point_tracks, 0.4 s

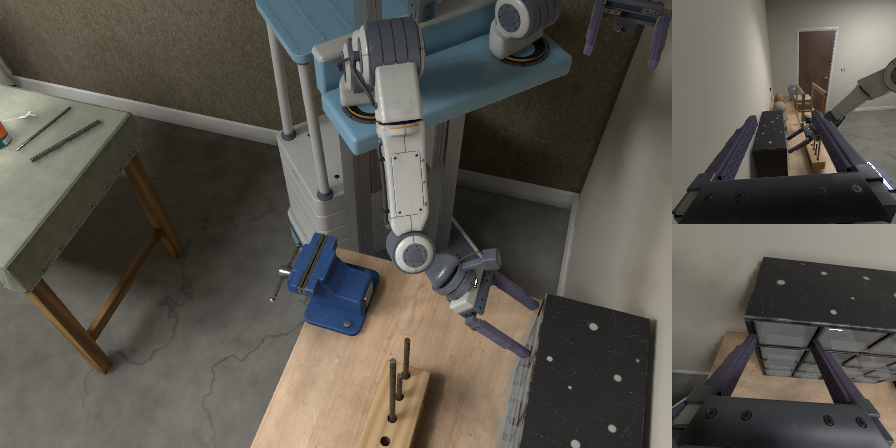R 311 168 995, 81 54 24, -34 76 -56, 80. L 422 -253 900, -39 79 -48, -92 -30 25, 80. Camera 1176, -7 -61 -79
0: (469.6, 288.3, 0.966)
1: (530.0, 300.5, 1.022)
2: (519.9, 352.7, 0.967)
10: (632.6, 2.4, 0.958)
11: (585.8, 44.3, 0.913)
12: (656.1, 59.7, 0.888)

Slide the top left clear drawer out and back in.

0: (470.1, 288.6, 0.965)
1: (528.6, 309.5, 1.013)
2: (521.9, 343.6, 0.977)
10: (632.5, 2.3, 0.958)
11: (585.8, 44.2, 0.913)
12: (656.0, 59.6, 0.888)
